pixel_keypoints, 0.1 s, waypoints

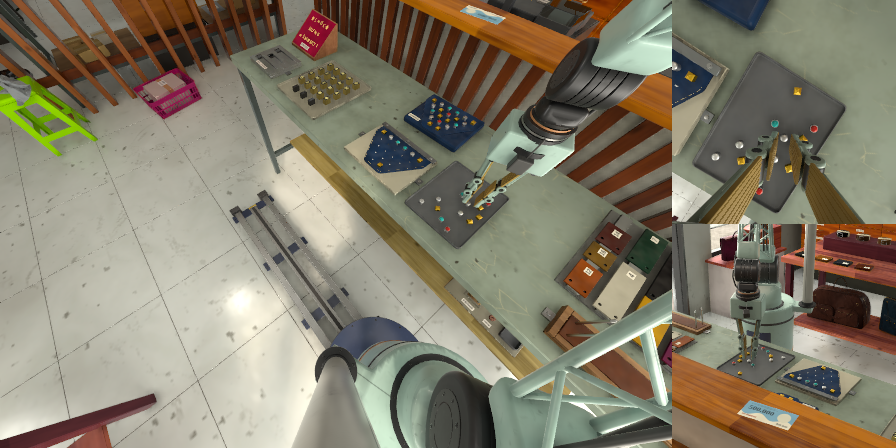R 405 -80 653, 0 45 89, 89 40 -20, 22. Camera 1457, 0 -45 -89

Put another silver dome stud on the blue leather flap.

R661422520628457516642465516
